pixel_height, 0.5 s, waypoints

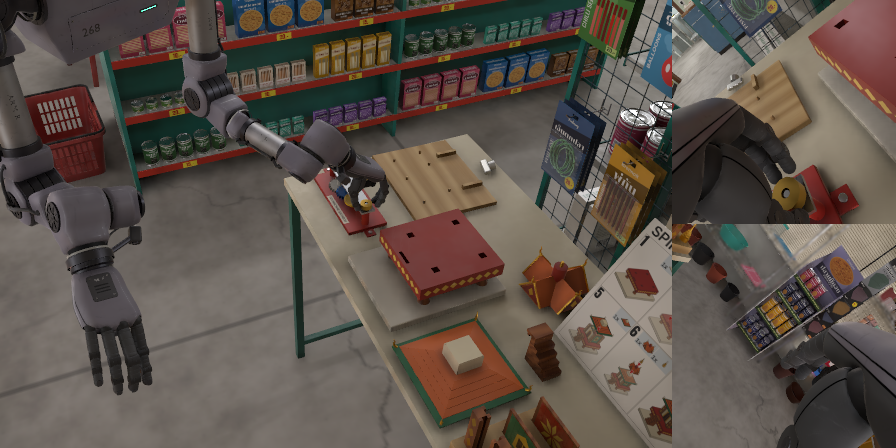R -300 797 583, -5 94 -33, 61 -23 -76, 96, tips 15 -12 123, 26 105 124, 5 106 125, -16 106 122, -40 102 103. L 84 993 1168, 0 100 0, -91 0 -42, 31, tips 15 -24 124, 23 -70 125, 5 -70 126, -11 -40 66, -27 -38 59. Base. Camera 1065, 1 67 74, 100 -1 0

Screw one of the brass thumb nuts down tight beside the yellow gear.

R123358267 L366202072500498500492t500496500i500504500m500506499r500500500l500500500 B500500500
